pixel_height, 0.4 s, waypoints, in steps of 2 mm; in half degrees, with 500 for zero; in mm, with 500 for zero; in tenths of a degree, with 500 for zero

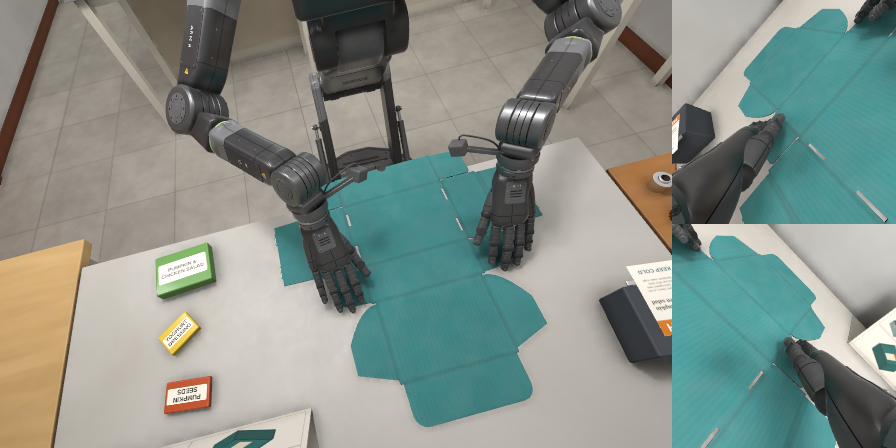R -80 660 277, -6 98 16, 36 17 -92, 30, tips 55 104 74, 27 145 95, 4 154 101, -18 145 97, -39 120 88. L 236 650 350, 0 96 26, -2 -26 96, 28, tips 56 -104 75, 26 -141 101, 4 -153 102, -18 -145 97, -39 -121 88. Base. Camera 1467, -11 87 48, 99 12 0

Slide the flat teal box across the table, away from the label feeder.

R330236403502500501497t501500500i500499502m500496504r500499501l500502497 L475195408501500500499t500500500i500498496m500503503r500500500l500498497 B500500500
